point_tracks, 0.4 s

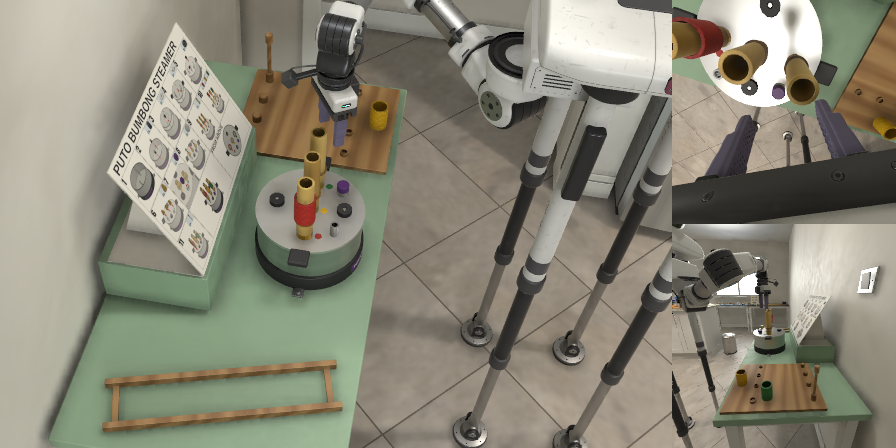R -9 -185 1669, -5 64 77, -39 -72 57, 61. Base. Camera 1481, 5 -63 -77
0: (333.6, 79.5, 1.577)
1: (338.7, 141.0, 1.646)
2: (322.5, 113.5, 1.693)
base: (0.000, 0.000, 0.000)

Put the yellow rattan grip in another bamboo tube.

0: (349.8, 65.7, 1.659)
1: (354.6, 124.6, 1.729)
2: (338.2, 98.8, 1.774)
